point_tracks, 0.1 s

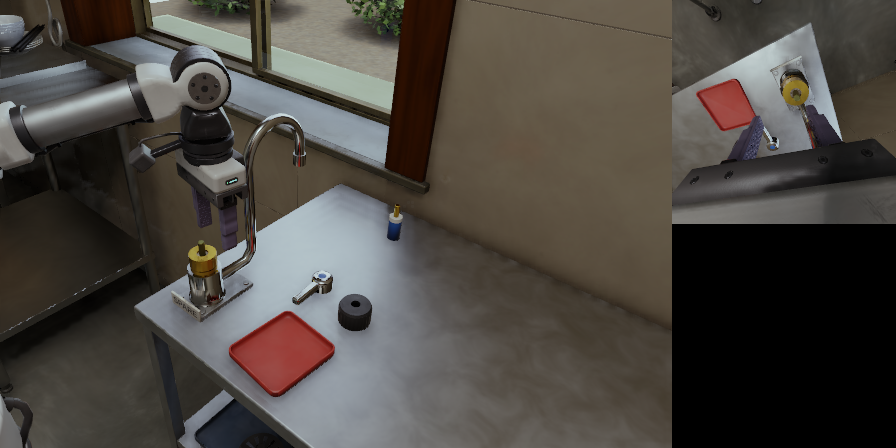R -174 8 743, -5 82 57, -65 -45 61, 60. Base. Camera 584, 5 -82 -57
0: (207.6, 154.4, 0.675)
1: (230.1, 241.4, 0.719)
2: (201.9, 216.1, 0.767)
base: (0.000, 0.000, 0.000)

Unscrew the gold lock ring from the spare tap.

0: (190.1, 151.5, 0.676)
1: (209.6, 239.7, 0.718)
2: (188.4, 212.2, 0.771)
